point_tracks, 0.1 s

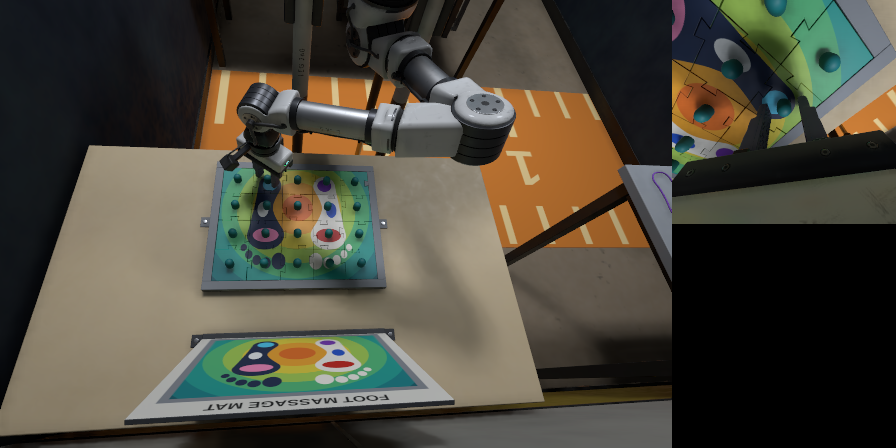R -161 -110 788, -13 42 90, -83 -54 13, 36. Base. Camera 711, 12 -43 -89
0: (263.3, 144.0, 0.680)
1: (276.1, 182.3, 0.785)
2: (257.1, 169.9, 0.792)
base: (0.000, 0.000, 0.000)

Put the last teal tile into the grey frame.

0: (263.0, 135.0, 0.657)
1: (276.2, 175.6, 0.762)
2: (256.6, 163.0, 0.769)
